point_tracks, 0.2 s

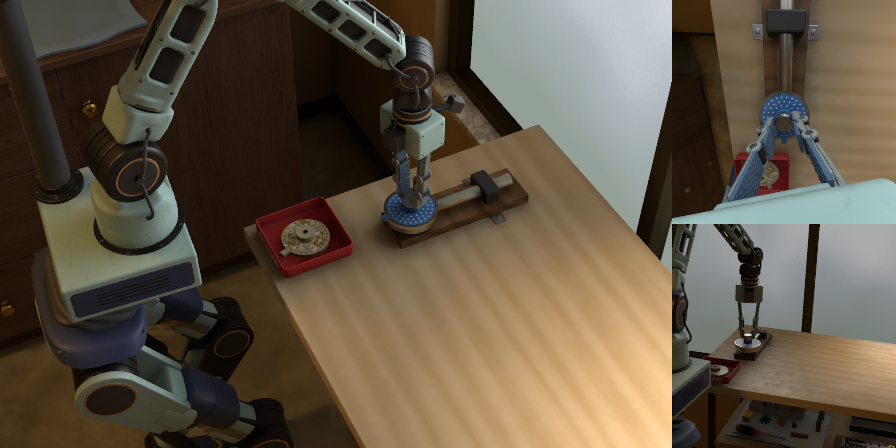R 130 -57 1937, 4 68 73, 65 54 -54, 28. Camera 2273, -4 -68 -73
0: (410.9, 138.9, 1.849)
1: (401.0, 182.6, 1.950)
2: (420.0, 197.1, 1.924)

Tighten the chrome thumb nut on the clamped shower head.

0: (410.8, 138.9, 1.849)
1: (402.4, 184.1, 1.947)
2: (418.1, 195.8, 1.927)
